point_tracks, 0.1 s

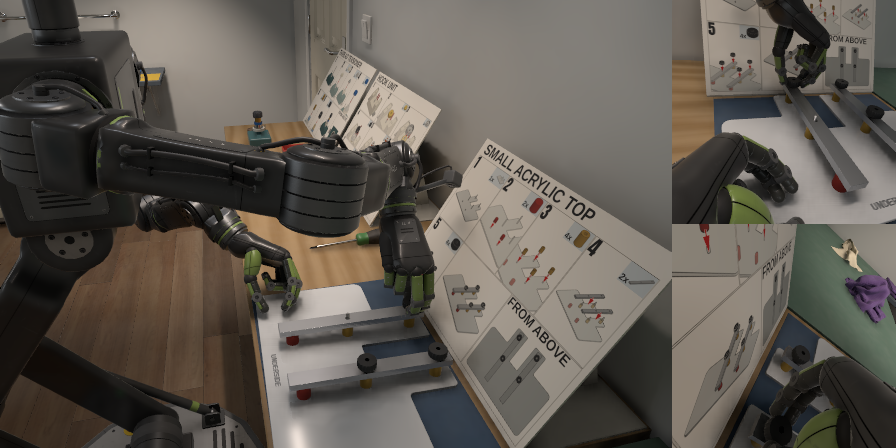R 123 122 803, -1 88 48, 19 47 -86, 20, tips 16 29 124, 24 64 125, 6 65 125, -10 43 56, -22 42 51. L -104 136 844, 16 95 -28, -98 11 -19, 20, tips 15 -29 124, 24 -64 125, 6 -64 125, -10 -40 67, -21 -39 60. Base. Camera 544, 0 -88 -47
0: (417.0, 233.9, 0.746)
1: (406.9, 291.0, 0.820)
2: (414.9, 306.0, 0.785)
3: (0.016, 0.029, 0.124)
4: (0.024, 0.064, 0.125)
5: (0.006, 0.065, 0.125)
6: (-0.010, 0.043, 0.056)
7: (-0.022, 0.042, 0.051)
10: (265.5, 235.6, 0.877)
11: (262.0, 304.6, 0.840)
12: (285.5, 301.4, 0.848)
13: (0.015, -0.029, 0.124)
14: (0.024, -0.064, 0.125)
15: (0.006, -0.064, 0.125)
16: (-0.010, -0.040, 0.067)
17: (-0.021, -0.039, 0.060)
base: (0.000, 0.000, 0.000)

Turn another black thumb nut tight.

0: (417.3, 234.8, 0.746)
1: (408.2, 294.5, 0.814)
2: (413.3, 303.8, 0.792)
3: (0.017, 0.049, 0.118)
4: (0.023, 0.056, 0.123)
5: (0.006, 0.054, 0.121)
6: (-0.011, 0.042, 0.056)
7: (-0.021, 0.042, 0.051)
10: (266.0, 237.8, 0.880)
11: (261.2, 306.8, 0.844)
12: (286.4, 303.6, 0.852)
15: (0.005, -0.069, 0.128)
16: (-0.010, -0.040, 0.066)
